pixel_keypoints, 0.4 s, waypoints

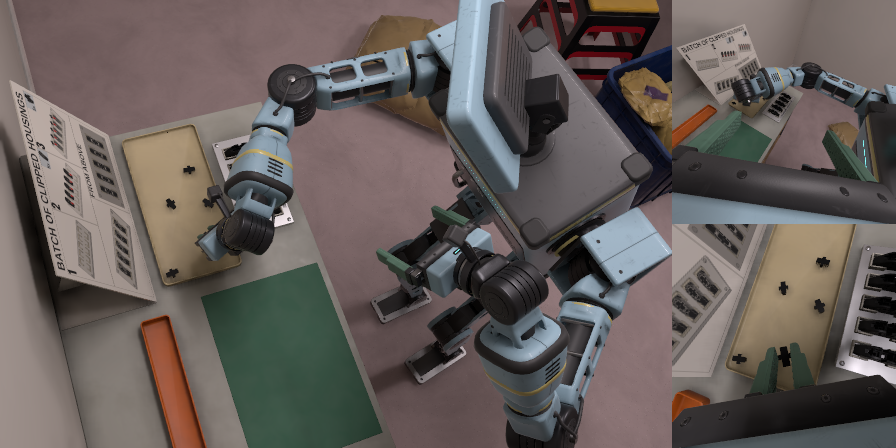R -263 22 1561, -51 3 86, 65 -63 41, 18. L 120 17 1194, -61 -37 70, 75 -56 35, 110. Base. Camera 1515, 13 -43 -89

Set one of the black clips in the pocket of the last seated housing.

R424471523391499515396481514 L631561500603481500546550500 B499500500
